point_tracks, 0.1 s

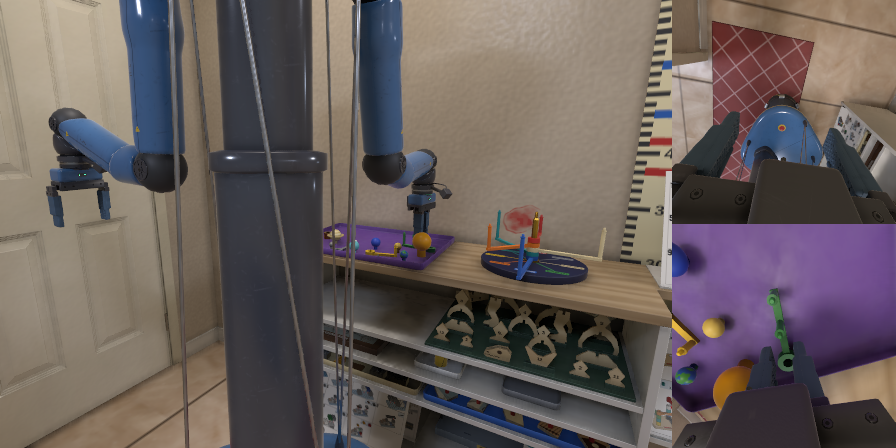R 271 25 1184, 1 98 21, 65 -17 74, 22. L -624 -15 913, -2 97 23, 52 -18 83, 94. Base. Camera 339, -1 -98 -21
0: (421.3, 193.4, 1.159)
1: (416.6, 231.9, 1.169)
2: (422.9, 229.5, 1.200)
10: (75.3, 168.0, 0.886)
11: (106.0, 213.2, 0.961)
12: (55.5, 221.1, 0.866)
base: (0.000, 0.000, 0.000)

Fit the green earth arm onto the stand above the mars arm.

0: (421.1, 197.4, 1.161)
1: (416.4, 235.8, 1.171)
2: (422.7, 233.3, 1.202)
10: (75.5, 167.9, 0.886)
11: (106.1, 213.2, 0.961)
12: (55.6, 221.0, 0.866)
